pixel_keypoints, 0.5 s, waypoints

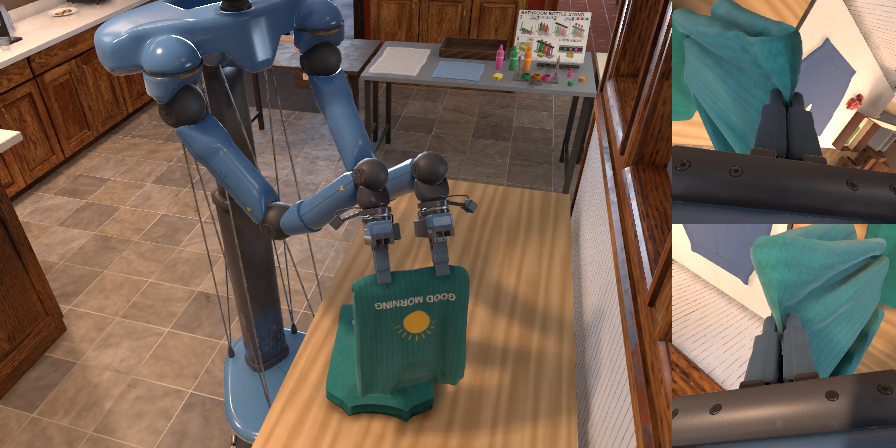R 103 116 1200, 12 99 1, -10 0 100, 8. L 231 100 1212, 12 99 1, 10 0 -100, 6. Base. Camera 2034, -4 -81 -58

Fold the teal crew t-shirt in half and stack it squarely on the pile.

R539496500547579497545576503 L597486500605567497602565503 B500511410
